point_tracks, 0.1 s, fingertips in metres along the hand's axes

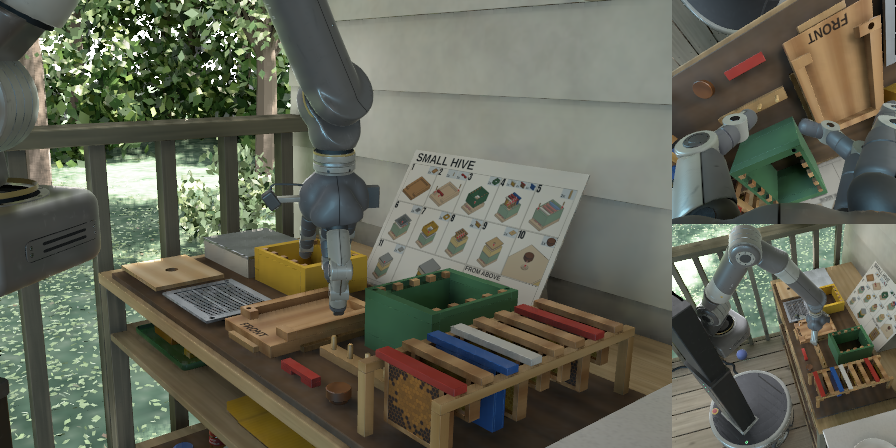R -4 92 1025, -1 95 31, -13 -31 94, 55, tips 0 -49 175, 30 123 159, 0 29 160, -30 123 159. Base. Camera 445, 0 -97 -23
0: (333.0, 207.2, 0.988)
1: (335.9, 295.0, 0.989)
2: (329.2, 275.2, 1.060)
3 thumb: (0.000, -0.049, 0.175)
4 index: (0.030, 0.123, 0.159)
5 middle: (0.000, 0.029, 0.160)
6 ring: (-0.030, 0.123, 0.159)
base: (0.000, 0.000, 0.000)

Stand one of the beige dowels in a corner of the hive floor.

0: (334.2, 225.7, 0.991)
1: (335.6, 310.7, 1.001)
2: (330.9, 294.3, 1.056)
3 thumb: (0.000, -0.038, 0.160)
4 index: (0.030, 0.124, 0.158)
5 middle: (0.000, 0.024, 0.160)
6 ring: (-0.030, 0.124, 0.158)
